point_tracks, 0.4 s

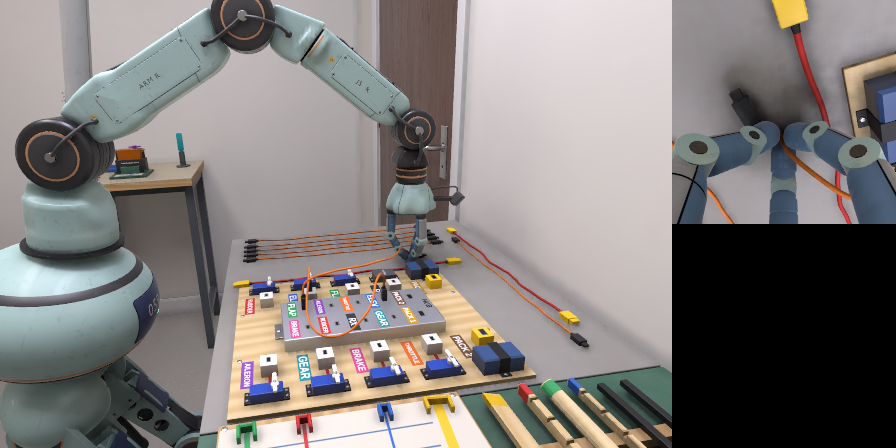R 152 58 910, 4 95 31, -62 27 -74, 4, tips 0 -12 147, 8 4 147, -8 4 147. Base. Camera 367, -4 -95 -31
0: (409.9, 194.9, 0.872)
1: (412.0, 249.6, 0.919)
2: (406.3, 253.3, 0.901)
3: (0.000, -0.012, 0.147)
4: (0.008, 0.004, 0.147)
5: (-0.008, 0.004, 0.147)
base: (0.000, 0.000, 0.000)

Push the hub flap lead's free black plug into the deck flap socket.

0: (409.6, 195.1, 0.873)
1: (411.9, 249.6, 0.920)
2: (405.7, 253.6, 0.901)
3: (0.000, -0.015, 0.147)
4: (0.012, 0.007, 0.146)
5: (-0.011, 0.007, 0.146)
